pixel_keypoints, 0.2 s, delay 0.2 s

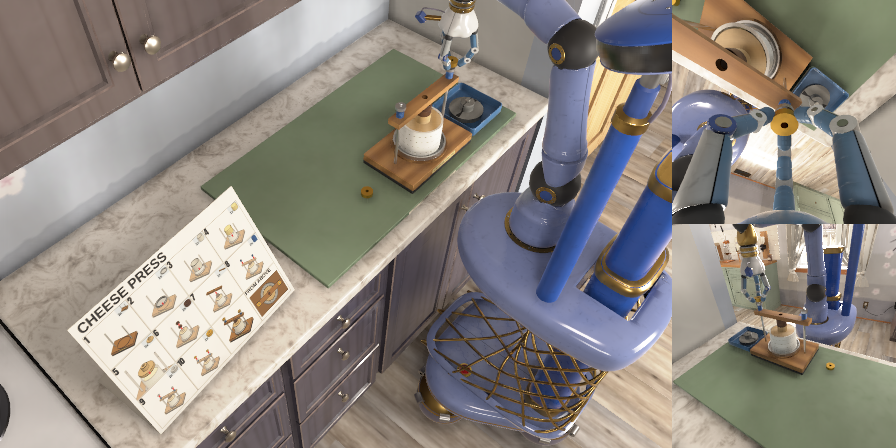R 289 -408 1555, 0 63 78, 62 -61 49, 25, tips 0 -21 146, 18 11 146, -17 10 146. Base. Camera 1231, -1 -62 -78

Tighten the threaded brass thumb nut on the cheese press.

R621193499607256507620256492t500510496i486493494m512492494 B500500500
